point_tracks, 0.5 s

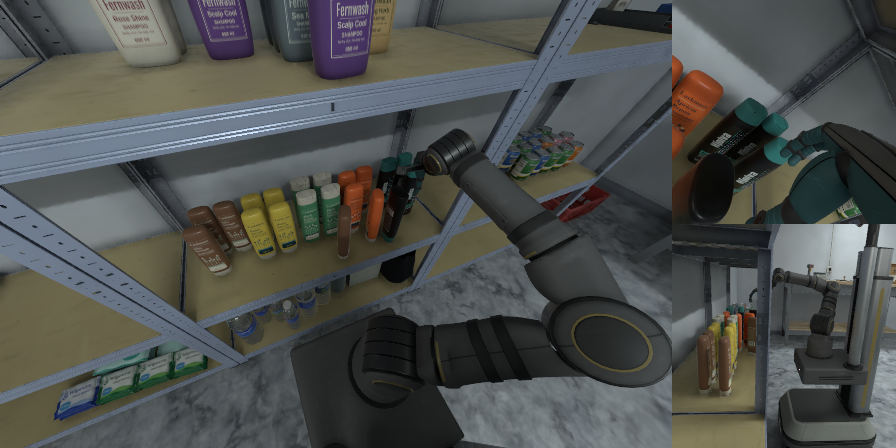R 224 -126 621, 6 51 86, 17 -85 49, 67, tips 13 -1 105, 18 79 105, 3 78 106. Base. Camera 640, 0 -66 -75
0: (428.8, 142.2, 0.518)
1: (416.1, 189.8, 0.600)
2: (415.7, 166.3, 0.643)
3: (0.013, -0.001, 0.105)
4: (0.018, 0.079, 0.105)
5: (0.003, 0.078, 0.106)
base: (0.000, 0.000, 0.000)

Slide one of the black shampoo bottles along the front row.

0: (415.7, 159.3, 0.474)
1: (391.8, 198.8, 0.576)
2: (415.7, 179.9, 0.593)
3: (0.013, 0.000, 0.105)
5: (0.004, 0.078, 0.106)
